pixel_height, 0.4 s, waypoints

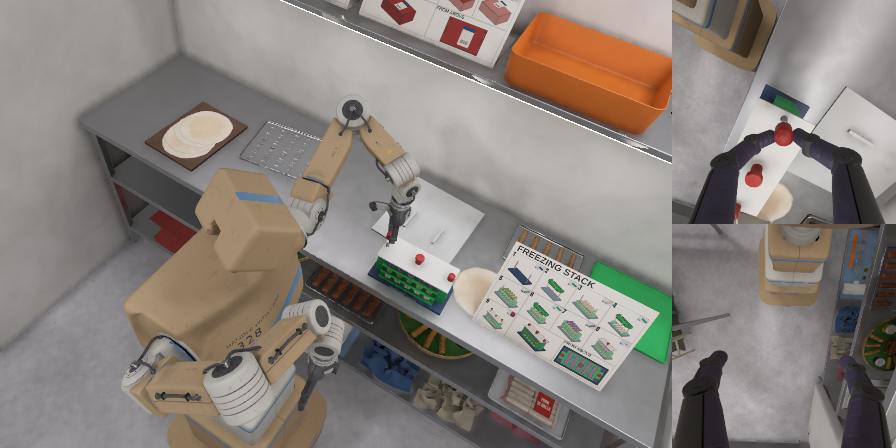R 66 1172 456, 0 100 0, 52 0 85, 126, tips 0 -74 146, 0 74 147. L 287 1233 957, 0 100 0, 4 0 100, 16, tips 0 17 146, 0 -16 146. Base. Camera 1414, 7 78 62, 100 -9 0

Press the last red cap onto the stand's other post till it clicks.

R318379242500500500500 L389239152500501501484t500491497i500513495
